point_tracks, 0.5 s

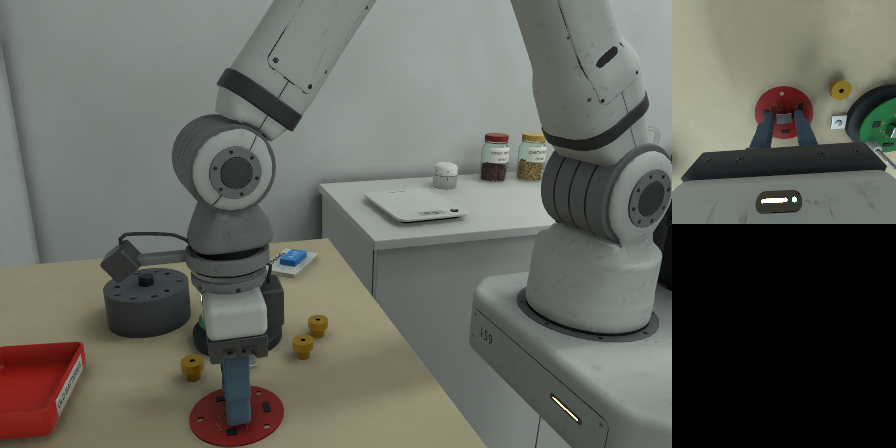R -93 162 524, -1 95 32, -28 -31 91, 30. Base. Camera 343, 1 -95 -32
0: (228.5, 278.8, 0.486)
1: (238.3, 412.8, 0.502)
2: (232.0, 381.0, 0.547)
base: (0.000, 0.000, 0.000)

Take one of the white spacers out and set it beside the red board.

0: (232.9, 178.0, 0.486)
1: (241.7, 312.8, 0.507)
2: (236.3, 293.4, 0.544)
